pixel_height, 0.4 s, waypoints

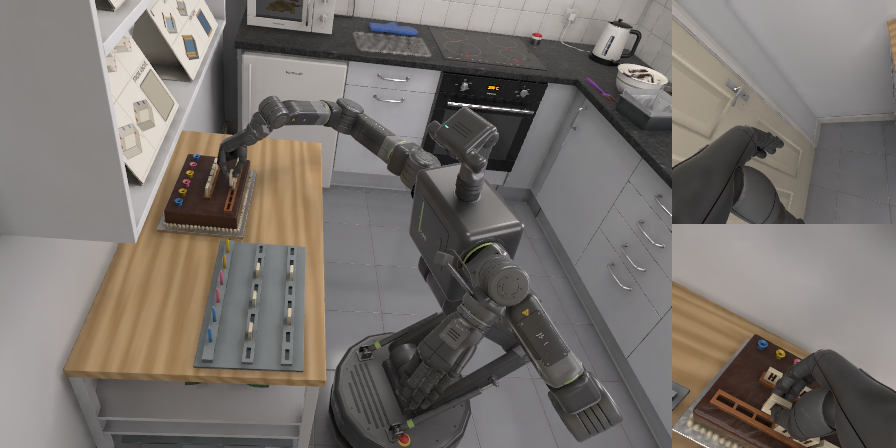R -204 851 1199, -4 98 -21, -100 -4 -1, 3, tips 15 38 124, 24 56 125, 6 56 125, -10 42 56, -22 42 51. L 253 741 492, 0 100 1, 75 0 66, 96, tips 15 12 123, 21 -106 124, 4 -106 125, -13 -107 122, -28 -104 102. Base. Camera 999, 8 64 76, 99 -12 0

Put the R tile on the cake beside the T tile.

R232182111500500501497t502515494i498493497m499492496r500499501l500500500 L424372259499501499500 B500499500
